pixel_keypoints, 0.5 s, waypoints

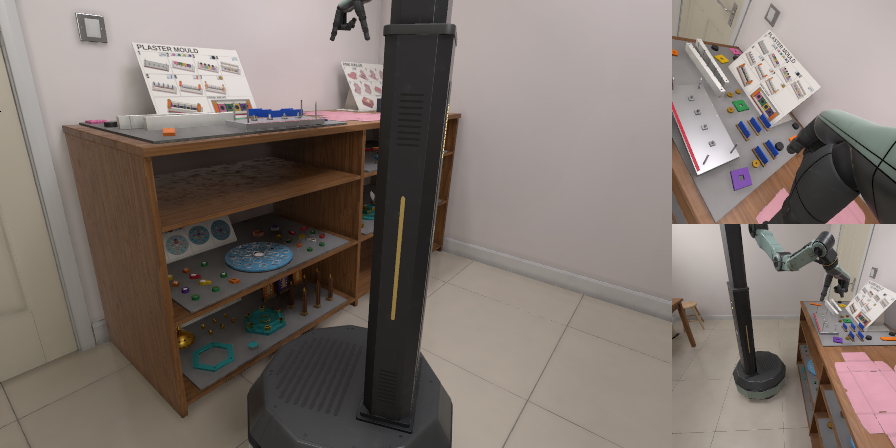R 49 -699 1440, -2 94 35, -96 -12 27, 81, tips 20 -13 147, 20 121 150, 8 53 96, -13 48 84. Base. Camera 1045, 2 -94 -35

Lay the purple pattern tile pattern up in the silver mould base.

R510173506521228505498228507t500509501i500492500m500499494r500500497
